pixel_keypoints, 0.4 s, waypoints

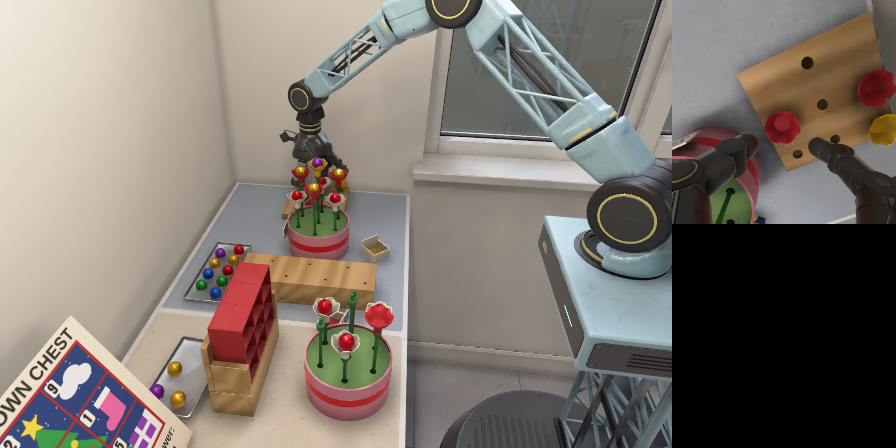R -66 -106 1419, 2 82 57, 56 -48 67, 52, tips 0 -39 176, 30 124 157, 0 36 178, -30 122 159. Base. Camera 786, 0 -84 -54

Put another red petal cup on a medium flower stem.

R475411519469473518484457518t500500500i500500500m500500500r500504496 B500500500
